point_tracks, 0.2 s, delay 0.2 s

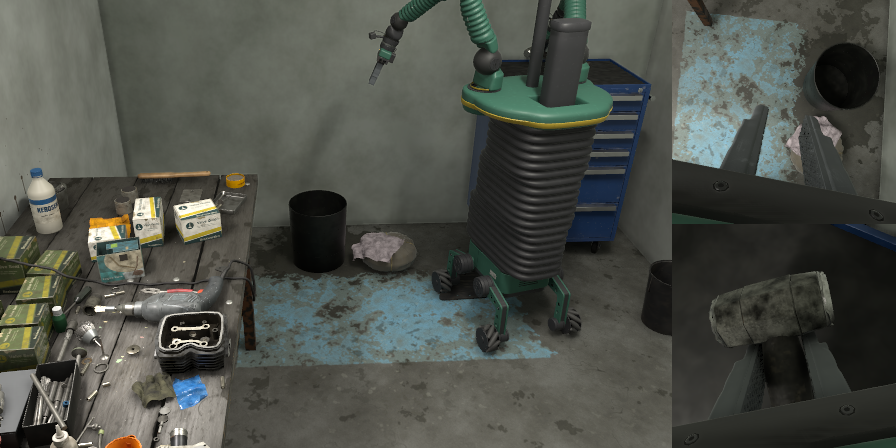R 999 -837 3227, -28 64 71, 74 -32 59, 33. L 152 -598 2707, -38 79 48, 9 -48 87, 30. Base. Camera 1048, 0 -87 -49
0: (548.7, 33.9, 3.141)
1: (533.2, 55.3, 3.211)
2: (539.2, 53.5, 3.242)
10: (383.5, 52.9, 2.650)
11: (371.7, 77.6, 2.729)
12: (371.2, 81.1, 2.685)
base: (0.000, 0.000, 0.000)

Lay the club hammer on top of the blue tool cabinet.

0: (548.7, 35.3, 3.142)
1: (535.0, 56.1, 3.222)
2: (537.4, 55.4, 3.234)
10: (383.5, 53.0, 2.650)
11: (371.7, 77.7, 2.729)
12: (371.2, 81.2, 2.685)
